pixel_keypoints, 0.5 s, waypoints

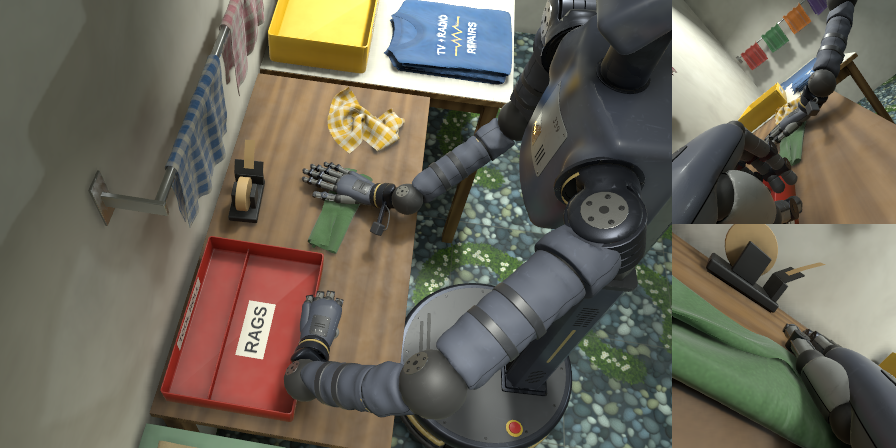R -8 -54 1657, -46 30 84, -76 -61 -20, 29, tips 55 104 74, 27 144 97, 4 153 102, -18 145 98, -40 123 85. L -6 188 1343, 8 6 100, -19 98 -5, 10, tips 15 -35 125, 21 -60 125, 4 -60 125, -13 -60 122, -28 -62 109. Base. Camera 2099, 3 -54 -84

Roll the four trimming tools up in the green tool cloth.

R515443503501477503484456502t501499500i500500500m500500500r500500500 L491641500t500500500i500501499m500500500r500500500l500499500 B500500500
